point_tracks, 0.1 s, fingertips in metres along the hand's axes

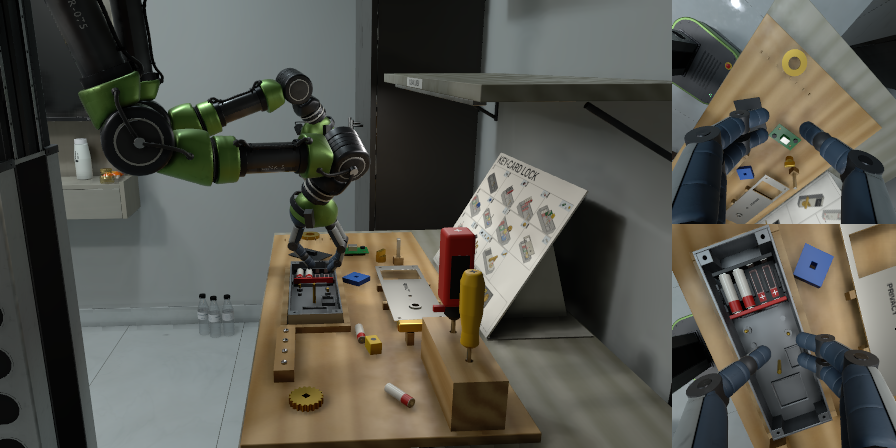R -29 74 1115, 11 87 48, 98 -2 -20, 26, tips 0 -22 145, 12 21 147, -12 21 147. L -45 -119 1435, -1 96 27, 79 -16 59, 31, tips 0 25 146, 12 -23 147, -12 -23 147. Base. Camera 465, 0 -96 -27
0: (312.2, 206.6, 1.057)
1: (308.9, 260.7, 1.119)
2: (331.6, 260.6, 1.110)
3 thumb: (0.000, -0.022, 0.145)
4 index: (0.012, 0.021, 0.147)
5 middle: (-0.012, 0.021, 0.147)
10: (317.2, 127.9, 1.403)
11: (325.4, 174.7, 1.450)
12: (309.1, 177.0, 1.420)
13 thumb: (0.000, 0.025, 0.146)
14 index: (0.012, -0.023, 0.147)
15 middle: (-0.012, -0.023, 0.147)
base: (0.000, 0.000, 0.000)

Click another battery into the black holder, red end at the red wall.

0: (321.5, 216.3, 0.998)
1: (326.9, 276.0, 1.051)
2: (350.9, 270.6, 1.046)
5 middle: (-0.012, 0.021, 0.146)
10: (317.5, 128.0, 1.403)
11: (325.7, 174.9, 1.451)
12: (309.4, 177.1, 1.420)
14 index: (0.012, -0.024, 0.147)
